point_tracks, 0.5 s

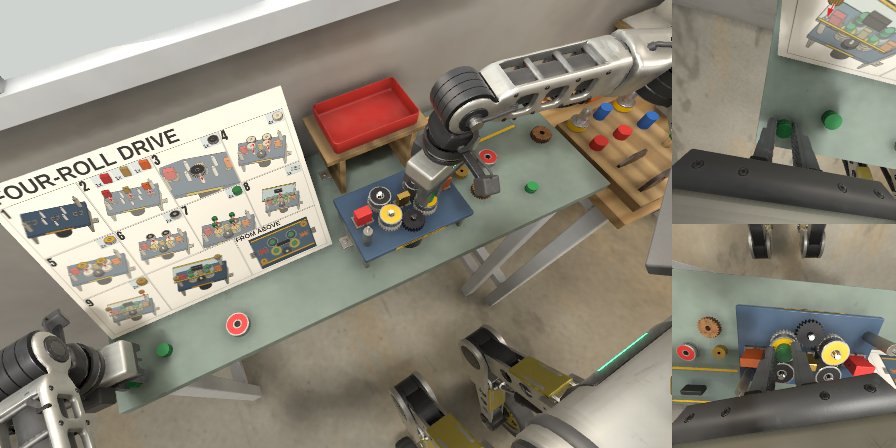R 161 -52 610, 4 46 89, -73 62 -29, 21. L -331 253 573, 4 46 89, 91 -38 16, 21. Camera 624, -4 -46 -89
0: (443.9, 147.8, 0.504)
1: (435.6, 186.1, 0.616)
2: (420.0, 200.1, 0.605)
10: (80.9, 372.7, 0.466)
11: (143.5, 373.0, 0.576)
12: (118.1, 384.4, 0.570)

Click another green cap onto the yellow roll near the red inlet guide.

0: (444.1, 146.3, 0.502)
1: (437.7, 183.2, 0.615)
2: (417.9, 201.0, 0.601)
10: (81.0, 372.6, 0.467)
11: (137.1, 375.7, 0.575)
12: (124.6, 381.3, 0.572)
